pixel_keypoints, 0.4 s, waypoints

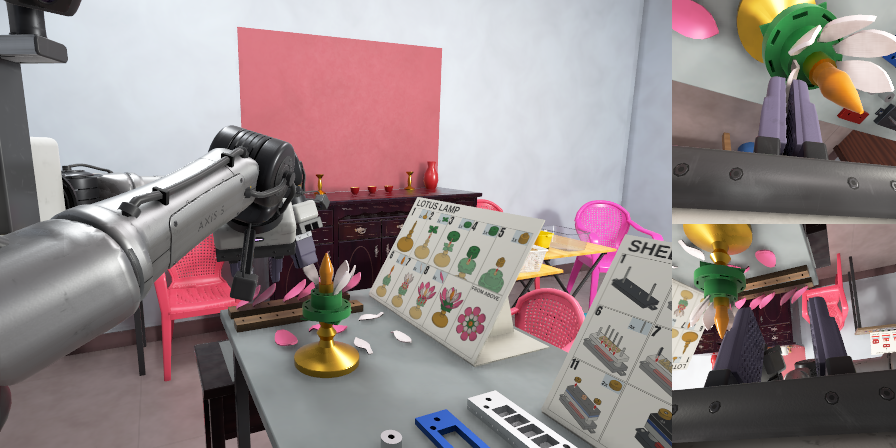R -108 59 578, -11 70 71, -97 8 -23, 38. L -58 66 805, 29 96 6, 66 -15 -74, 4. Base. Camera 1178, 0 -98 -17

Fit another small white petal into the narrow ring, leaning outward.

R416467500442560500396568499 L452461506472552505466553500 B500500500
